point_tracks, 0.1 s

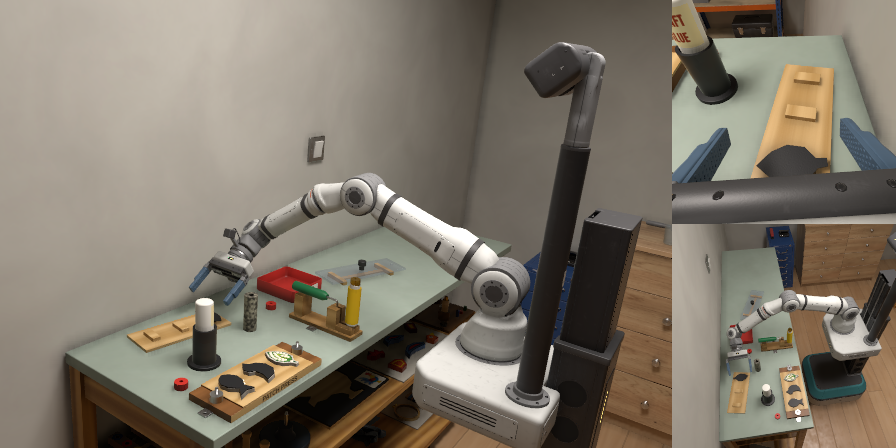R -334 184 1610, -49 69 -53, -85 -24 46, 110. Base. Camera 1564, 8 -95 -29
0: (235.4, 259.6, 1.674)
1: (228.4, 299.7, 1.580)
2: (191.4, 285.2, 1.640)
base: (0.000, 0.000, 0.000)

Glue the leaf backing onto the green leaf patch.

0: (235.6, 265.4, 1.684)
1: (227.2, 304.7, 1.587)
2: (191.6, 290.5, 1.652)
